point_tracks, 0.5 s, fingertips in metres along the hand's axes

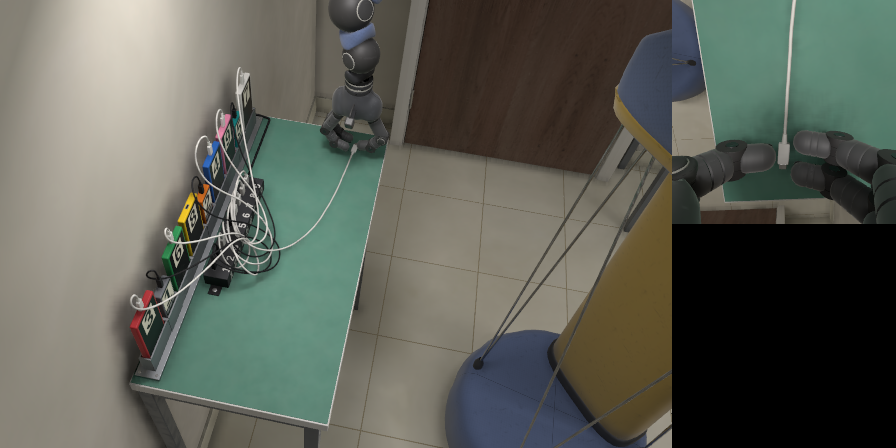R 42 -182 1488, -3 61 79, -95 -27 16, 14, tips 0 -19 158, 15 17 160, -15 17 160. Base. Camera 1889, 4 -61 -79
0: (355.9, 106.8, 1.393)
1: (359.7, 147.1, 1.485)
2: (346.0, 143.6, 1.491)
3 thumb: (0.000, -0.019, 0.158)
4 index: (0.015, 0.017, 0.160)
5 middle: (-0.015, 0.017, 0.160)
base: (0.000, 0.000, 0.000)

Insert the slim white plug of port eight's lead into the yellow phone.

0: (355.2, 115.0, 1.409)
1: (358.8, 154.3, 1.501)
2: (345.3, 150.7, 1.507)
3 thumb: (0.000, -0.019, 0.159)
5 middle: (-0.015, 0.018, 0.161)
